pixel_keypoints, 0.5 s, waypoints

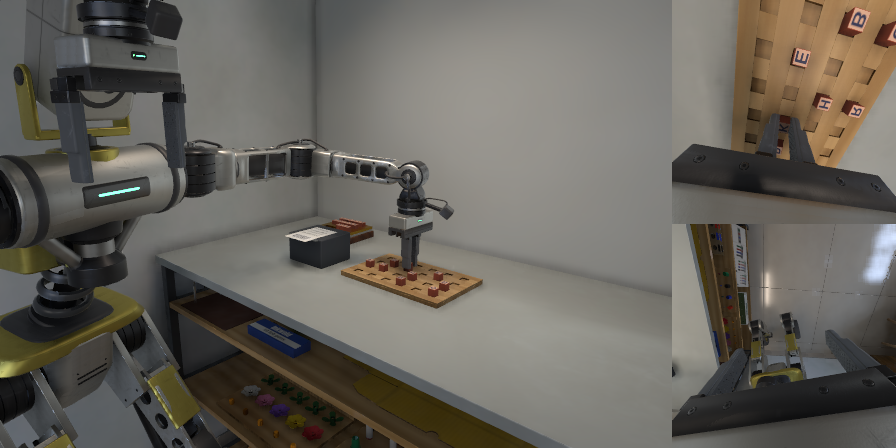R -215 -65 489, 0 97 25, -45 23 -87, 110. L 175 91 1094, 0 97 25, -71 18 -68, 15. Base. Camera 396, 0 -97 -25

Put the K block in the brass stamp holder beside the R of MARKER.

R285229499 L567450514564524517566521510 B500500500
